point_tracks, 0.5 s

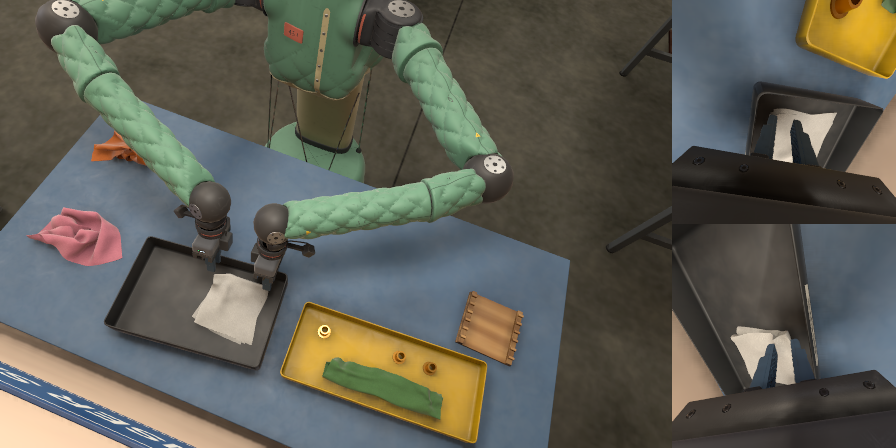R -305 97 1051, -17 69 70, 21 -67 71, 20. L -168 143 1051, -17 69 71, -21 68 -71, 20. Base. Camera 1089, 9 -44 -89
0: (210.7, 229.0, 0.966)
1: (209.4, 267.7, 1.036)
2: (216.0, 255.8, 1.065)
10: (270.8, 249.3, 0.966)
11: (265.3, 286.5, 1.037)
12: (270.5, 274.0, 1.065)
base: (0.000, 0.000, 0.000)

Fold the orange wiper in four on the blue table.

0: (196.9, 212.3, 0.942)
1: (196.5, 253.0, 1.012)
2: (203.7, 241.2, 1.041)
10: (277.5, 240.1, 0.940)
11: (271.4, 278.9, 1.010)
12: (276.6, 266.3, 1.039)
